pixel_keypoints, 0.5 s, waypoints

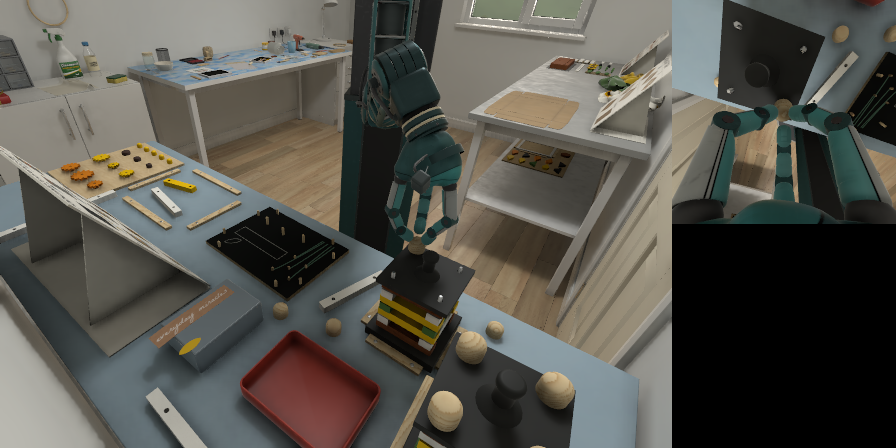R 132 12 559, -1 87 49, -65 -38 66, 17, tips 0 -17 153, 13 8 152, -15 9 151. Base. Camera 501, 3 -81 -58

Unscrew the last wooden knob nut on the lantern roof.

R591413512587525509575511510t500501500i500500500m502499501 B500500500
